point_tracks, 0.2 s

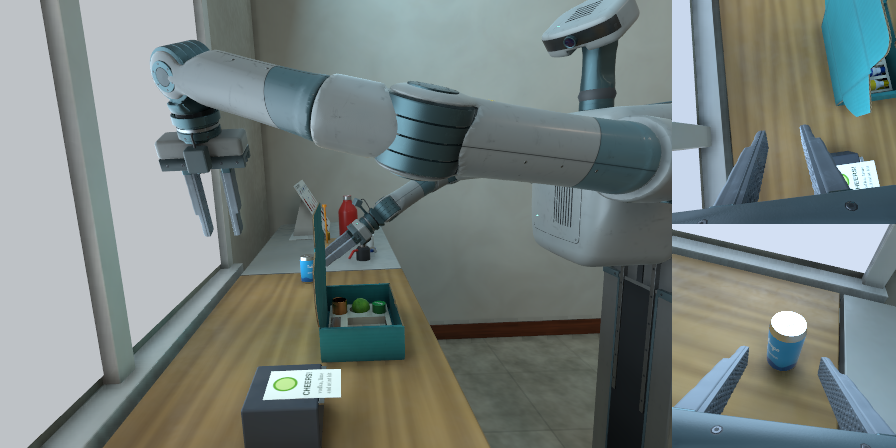R -34 112 1333, -78 62 1, -13 -18 98, 86. L -196 5 697, 5 84 54, 100 -5 -3, 40. Base. Camera 1248, -5 -98 -18
0: (353.1, 234.2, 1.332)
1: (326.5, 261.0, 1.281)
2: (323.0, 252.8, 1.384)
10: (206.3, 161.7, 0.633)
11: (239.1, 224.9, 0.696)
12: (204.6, 226.5, 0.698)
base: (0.000, 0.000, 0.000)

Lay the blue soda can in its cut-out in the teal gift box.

0: (346.2, 239.6, 1.333)
1: (319.3, 266.6, 1.282)
2: (316.4, 257.9, 1.385)
10: (206.0, 161.9, 0.633)
11: (239.0, 225.1, 0.696)
12: (204.4, 226.7, 0.698)
